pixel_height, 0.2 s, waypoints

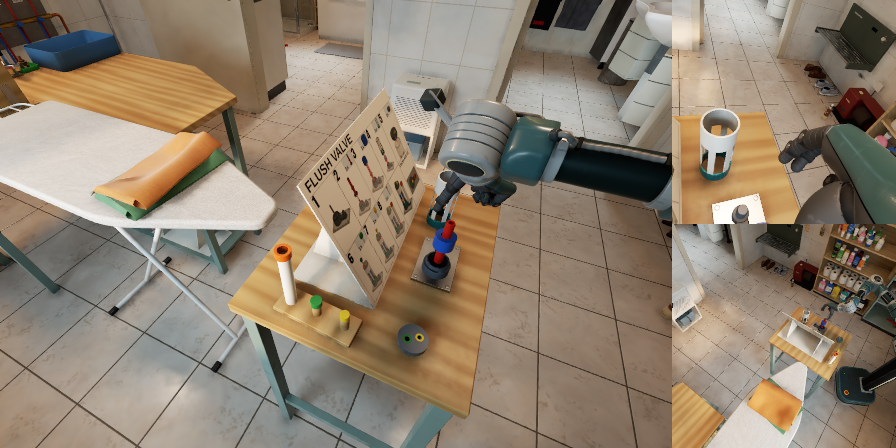R 224 376 447, -13 95 27, 89 0 46, 79, tips 15 0 124, 24 94 125, 7 94 125, -10 40 66, -21 39 60. Base. Head -3 45. Camera 575, 0 70 71, 100 0 0

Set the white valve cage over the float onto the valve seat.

R458188198495467497499t500501500i500499500m500499500r500500500l500500500 B500500500 E501500
